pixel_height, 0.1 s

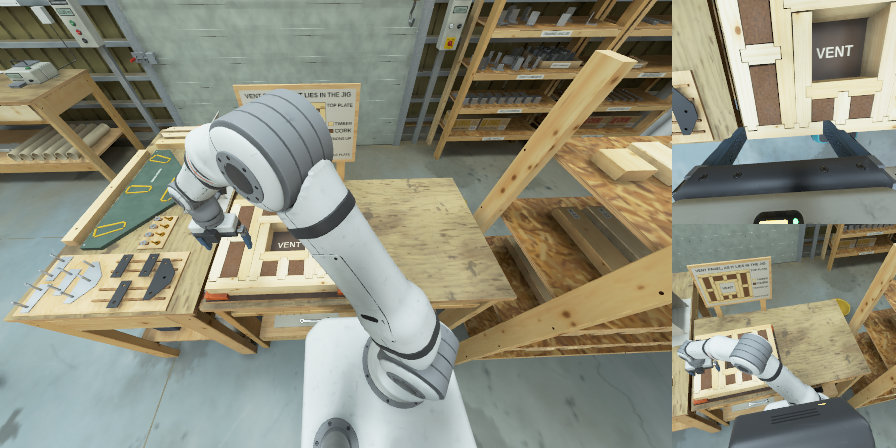R -322 571 366, -1 100 0, 100 1 4, 110. Base. Head -2 52. Camera 780, 0 79 62, 100 0 0

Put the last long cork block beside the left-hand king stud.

R231244221500500499500 B500500500 E500499
